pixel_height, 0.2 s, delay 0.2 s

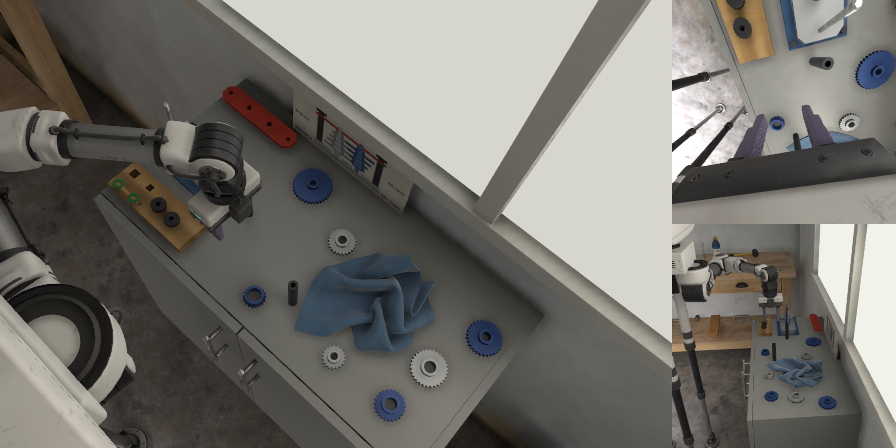R -111 935 454, 0 100 2, 66 -1 75, 49. Base. Camera 1081, 7 90 44, 100 -7 0

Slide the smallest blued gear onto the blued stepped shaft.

R250273091499500500500
